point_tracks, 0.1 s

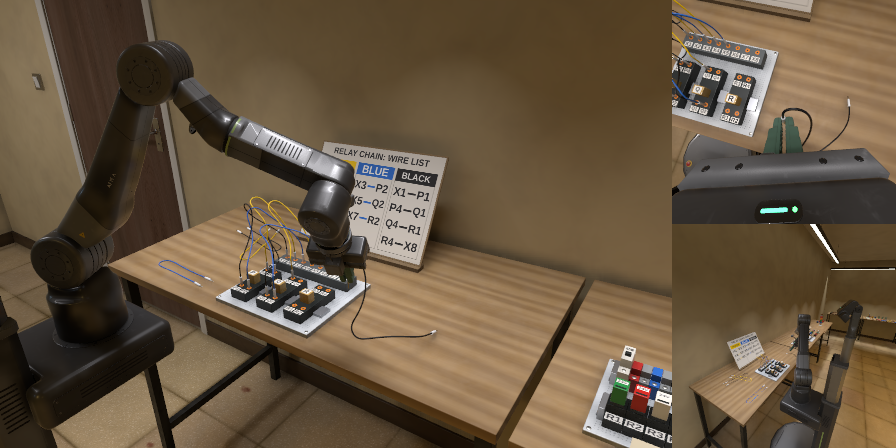R 22 107 1059, 19 58 79, 96 7 -28, 5. Base. Camera 677, -5 -92 -39
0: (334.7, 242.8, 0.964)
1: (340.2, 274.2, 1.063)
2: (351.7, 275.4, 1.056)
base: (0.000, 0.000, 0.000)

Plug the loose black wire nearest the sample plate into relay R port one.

0: (308.8, 253.5, 0.997)
1: (318.4, 278.2, 1.101)
2: (327.5, 279.2, 1.095)
